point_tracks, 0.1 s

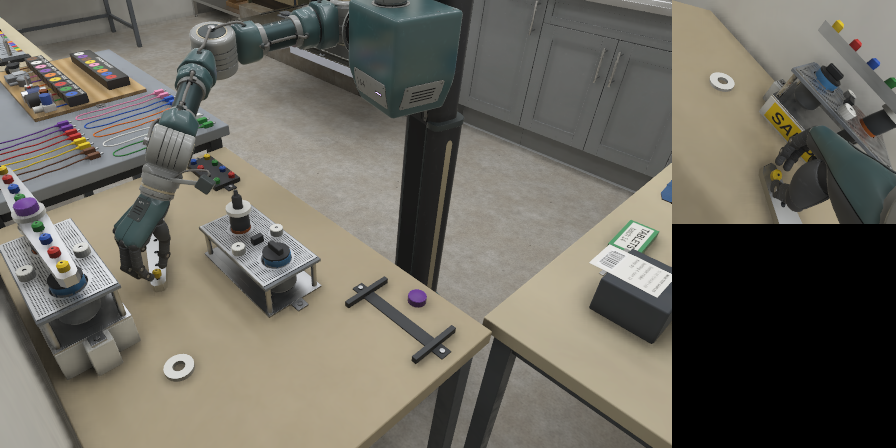R -335 81 917, 1 79 62, -57 51 -65, 19, tips 15 30 124, 23 63 125, 6 64 125, -10 40 66, -21 39 59. Base. Camera 1458, -1 -80 -60
0: (136.7, 214.9, 0.843)
1: (161.5, 261.0, 0.929)
2: (144.5, 272.9, 0.904)
3: (0.015, 0.030, 0.124)
4: (0.023, 0.063, 0.125)
5: (0.006, 0.064, 0.125)
6: (-0.010, 0.040, 0.066)
7: (-0.021, 0.039, 0.059)
base: (0.000, 0.000, 0.000)

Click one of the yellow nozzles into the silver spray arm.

0: (137.6, 214.7, 0.843)
1: (160.4, 262.1, 0.926)
2: (147.3, 271.3, 0.907)
3: (0.015, 0.035, 0.124)
4: (0.023, 0.060, 0.125)
5: (0.006, 0.059, 0.125)
